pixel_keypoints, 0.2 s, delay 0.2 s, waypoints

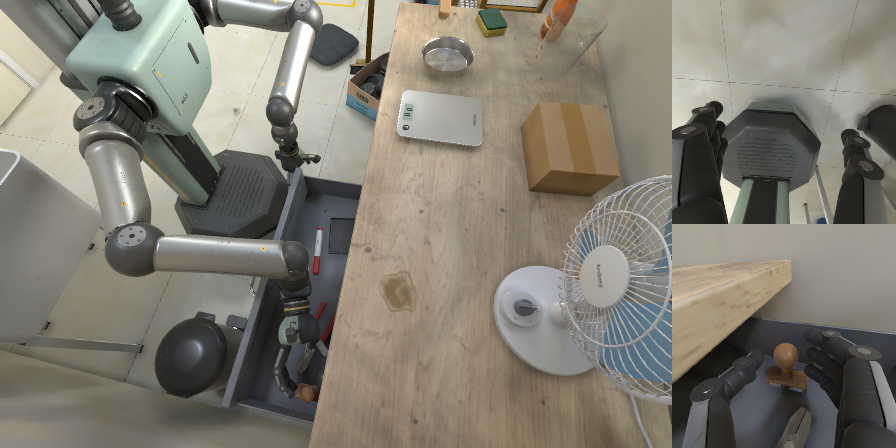R -65 344 656, 14 97 -19, -99 14 -3, 47, tips 0 -32 145, 23 30 146, 0 33 147, -23 30 146. L -140 -171 1100, 4 41 91, -21 90 -39, 126, tips 0 76 145, 23 -74 147, 0 -74 147, -23 -74 147. Camera 1478, -4 -41 -91

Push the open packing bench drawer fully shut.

R461639489481722488454728489t500500500i500501500m500499499r500500500 L455398501455454500465404500
